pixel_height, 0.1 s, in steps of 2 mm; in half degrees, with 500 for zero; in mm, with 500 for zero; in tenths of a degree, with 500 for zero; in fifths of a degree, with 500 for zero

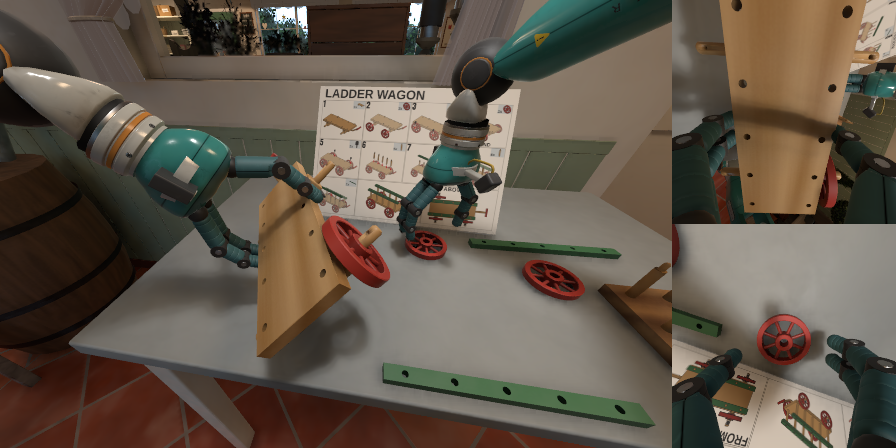R 183 245 342, -2 100 0, -96 -2 -29, 94, tips 0 -56 146, 12 55 147, -12 55 147. L -69 169 231, 69 70 18, 68 -71 18, 98, tips 0 59 146, 12 -56 147, -12 -56 147. Base. Head -3 36. Camera 1048, 0 58 81, 100 0 0

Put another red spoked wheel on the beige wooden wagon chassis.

R432226398501500498501t500499500i500500500m500501500 L281225440500500500485t500472499i500526500m500526500 E500500
